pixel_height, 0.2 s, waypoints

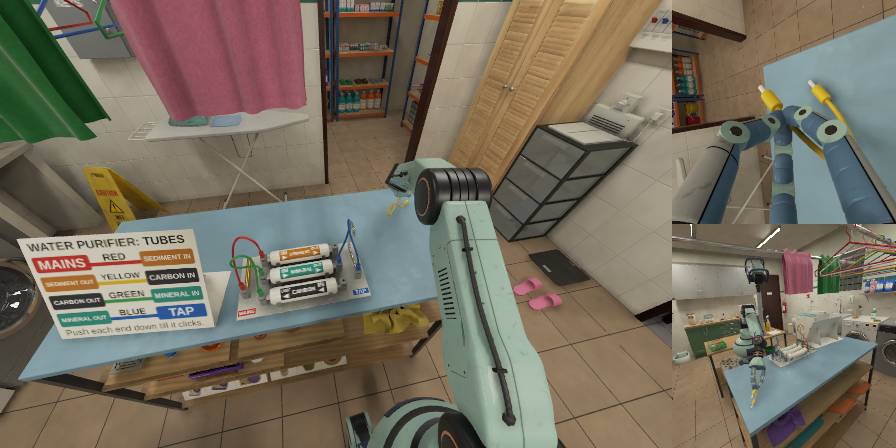R 295 591 782, 35 67 65, -42 73 -53, 0, tips 0 -5 147, 8 2 149, -7 3 149. Base. Head -12 46. Camera 687, 0 72 70, 100 0 0

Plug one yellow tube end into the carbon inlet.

R403189096500500500519t500518489i474488482m525487483 B500500500
